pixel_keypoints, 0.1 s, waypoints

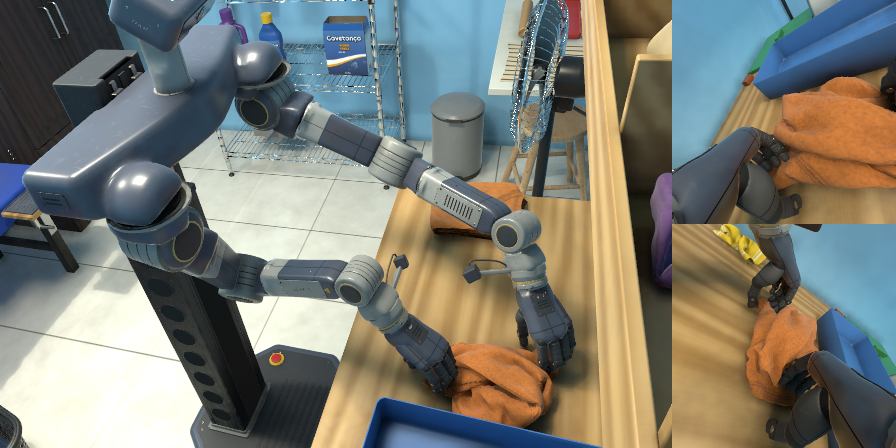R 171 270 1043, 13 75 65, 85 25 -46, 45, tips 15 17 125, 21 77 126, 4 77 125, -12 77 122, -27 79 109. L 365 240 1039, 13 75 65, -30 -60 74, 45, tips 15 -17 125, 21 -77 126, 4 -77 125, -12 -77 122, -27 -79 109. Base. Camera 922, -12 -75 -65

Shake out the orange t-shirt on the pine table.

R589656502575707501606724503t500500500i500499500m500500500r500500500l500501500 L702631503684672505705715501t500500500i500500500m500500500r500500500l500499500 B500501500
